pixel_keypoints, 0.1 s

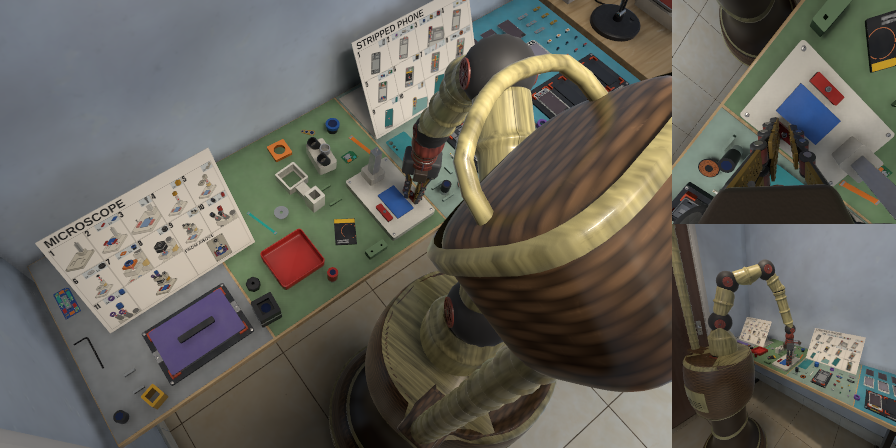R 210 -85 1451, -3 46 89, -99 -16 5, 15. Base. Camera 2092, 3 -46 -89

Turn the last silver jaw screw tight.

R582416500578454501572452500 B500500500
